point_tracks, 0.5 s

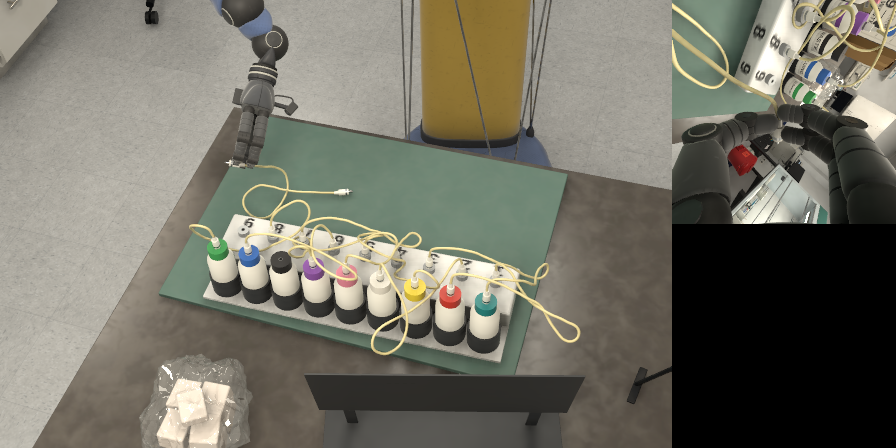R -191 -120 1915, -20 97 -10, 20 -6 -98, 0, tips 0 -18 160, 15 1 159, -15 7 161. Base. Camera 1548, -8 -64 -77
0: (254.5, 108.4, 1.927)
1: (241.6, 165.1, 1.925)
2: (242.6, 163.9, 1.905)
3: (0.000, -0.018, 0.160)
4: (0.015, 0.001, 0.159)
5: (-0.015, 0.007, 0.161)
base: (0.000, 0.000, 0.000)

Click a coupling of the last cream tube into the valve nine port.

0: (256.5, 118.4, 1.940)
1: (243.5, 173.6, 1.920)
2: (239.4, 170.1, 1.902)
3: (0.000, -0.007, 0.154)
4: (0.015, -0.004, 0.156)
5: (-0.015, -0.003, 0.156)
